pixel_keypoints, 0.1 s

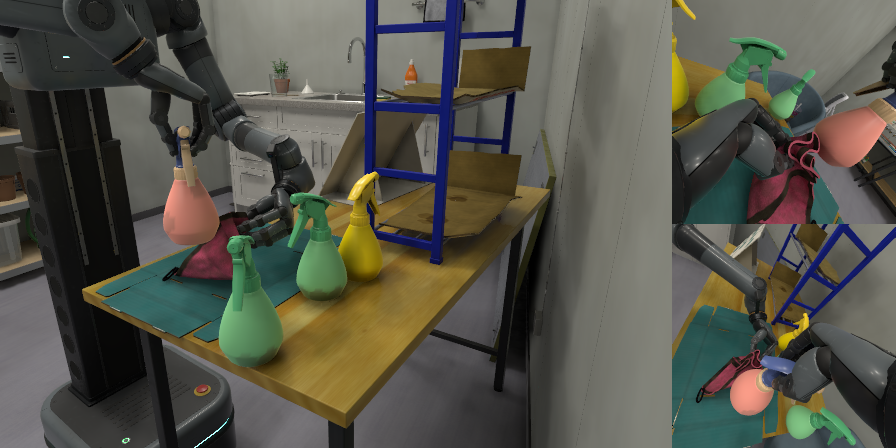R -245 -127 767, -3 92 39, 88 -17 45, 11, tips 16 29 123, 24 58 125, 6 56 124, -13 52 120. L -175 12 888, -76 48 -43, -62 -35 70, 2, tips 14 -28 123, 23 -47 124, 6 -48 125, -12 -45 120. Base. Camera 413, -1 -94 -34

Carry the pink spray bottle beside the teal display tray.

R346312527348423523358420523t504535484i498479490m500491496r500496498 L458460494405503494410507498t504483495i499509496m500506497r500500500 B500500500
